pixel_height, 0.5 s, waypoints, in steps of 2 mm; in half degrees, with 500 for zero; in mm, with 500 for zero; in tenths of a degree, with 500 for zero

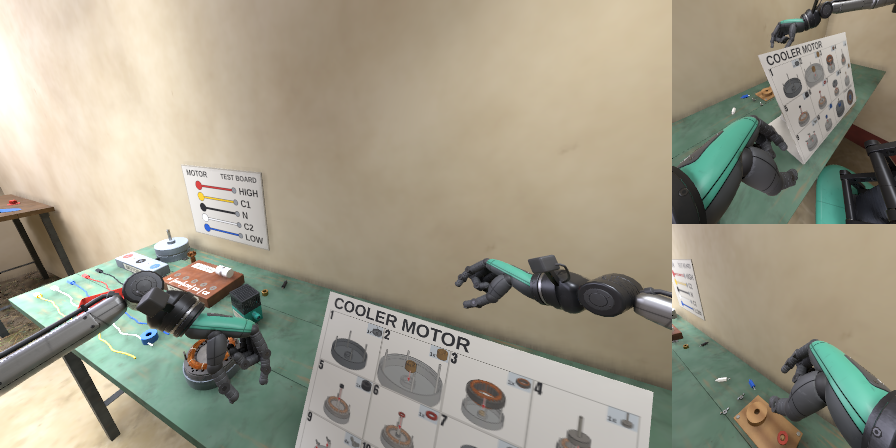R 289 335 440, -55 79 28, 8 -29 95, 24, tips 15 19 125, 15 74 126, 6 43 74, -10 40 66, -21 39 60. L -140 390 268, 33 81 -47, -81 -1 -58, 19, tips 15 -23 124, 15 -71 125, 7 -43 74, -10 -41 66, -21 -39 60. Base. Camera 1367, 0 37 93, 100 -1 0

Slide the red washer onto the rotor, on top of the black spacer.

R472338443468500504501t500500500i500500500m500500500r500500500l500500500 Lt500499500i500501500m500500500r500500500l500500500 B500500500
